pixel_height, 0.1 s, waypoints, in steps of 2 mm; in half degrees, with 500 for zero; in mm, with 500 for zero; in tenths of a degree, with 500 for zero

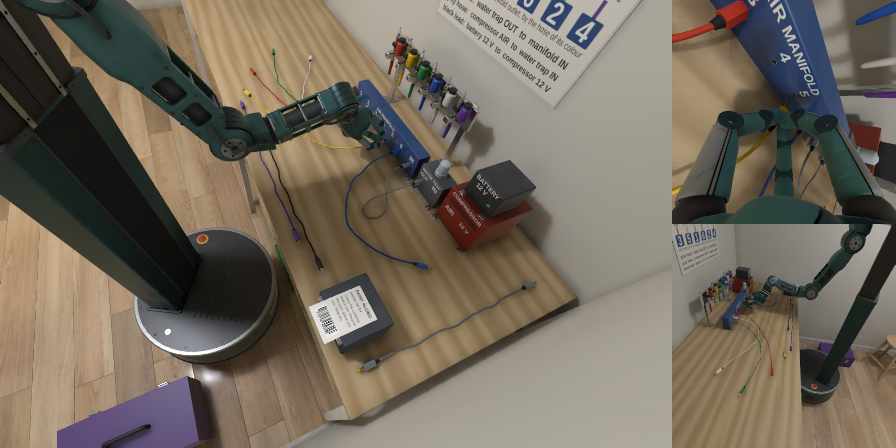R 183 617 711, 74 65 18, 57 -45 -69, 0, tips 0 -10 149, 0 0 146, -9 5 150. Base. Camera 1432, 8 84 54, 100 -9 0

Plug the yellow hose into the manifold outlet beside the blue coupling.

R381137407499505501521t500520487i480489482m529483475 B500500500
